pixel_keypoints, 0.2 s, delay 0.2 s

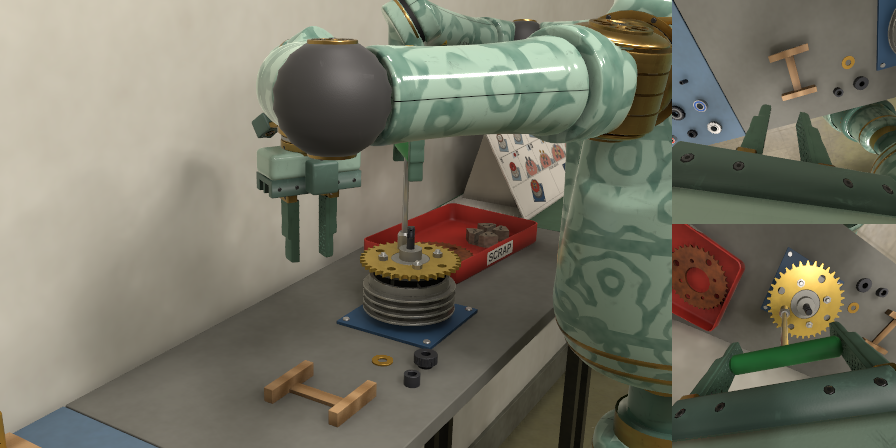R 107 -92 1299, 0 94 33, 12 33 -94, 104. L -31 28 1015, -1 95 32, 90 -13 42, 32. Base. Camera 1402, 0 -95 -32

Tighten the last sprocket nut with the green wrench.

R572287500573393496567422503 L472385500 B500500500
